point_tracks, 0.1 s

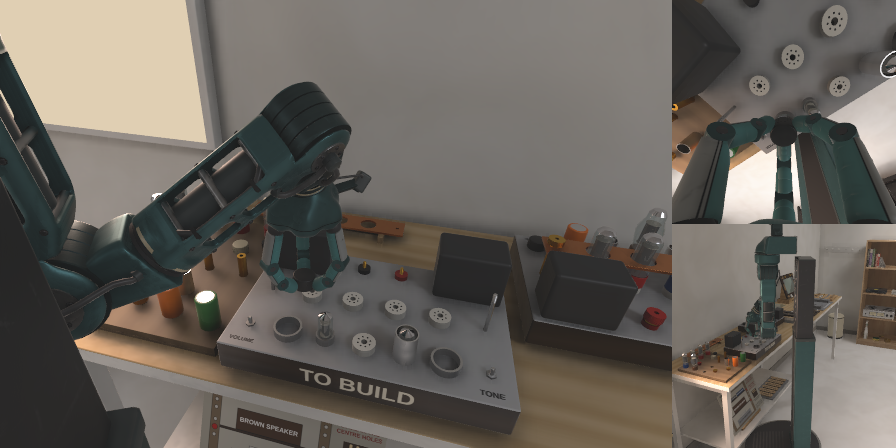R -43 72 550, -3 85 53, 12 53 -84, 24, tips 0 -20 151, 17 10 152, -18 10 152. Base. Camera 497, 2 -85 -52
0: (302.6, 198.3, 0.486)
1: (302.8, 265.8, 0.568)
2: (304.6, 286.4, 0.531)
3: (0.000, -0.020, 0.151)
4: (0.017, 0.010, 0.152)
5: (-0.018, 0.010, 0.152)
base: (0.000, 0.000, 0.000)

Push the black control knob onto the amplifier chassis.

0: (348.1, 202.7, 0.472)
1: (344.3, 275.1, 0.547)
2: (345.3, 289.3, 0.523)
3: (0.000, -0.005, 0.144)
4: (-0.003, -0.002, 0.140)
5: (0.003, -0.002, 0.140)
